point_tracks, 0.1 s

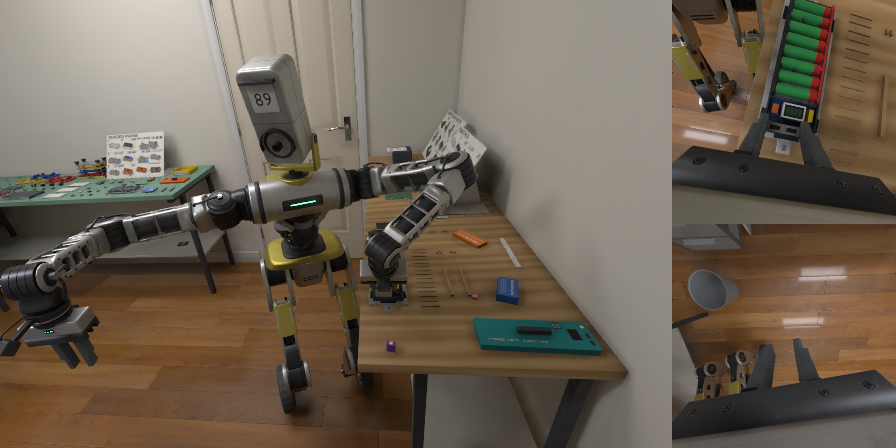R -534 286 682, 9 88 46, -99 12 -4, 27. L 127 167 868, 13 53 84, 99 -3 -13, 43. Base. Camera 612, -9 -88 -46
0: (53.2, 316.4, 0.626)
1: (92.5, 357.5, 0.683)
2: (69.8, 360.5, 0.681)
10: (382.3, 266.7, 0.768)
11: (394.4, 285.2, 0.864)
12: (370.7, 285.3, 0.873)
base: (0.000, 0.000, 0.000)

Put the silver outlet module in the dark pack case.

0: (53.3, 316.5, 0.626)
1: (92.7, 357.6, 0.683)
2: (69.9, 360.6, 0.681)
10: (382.3, 267.1, 0.771)
11: (392.5, 285.4, 0.869)
12: (372.7, 285.5, 0.876)
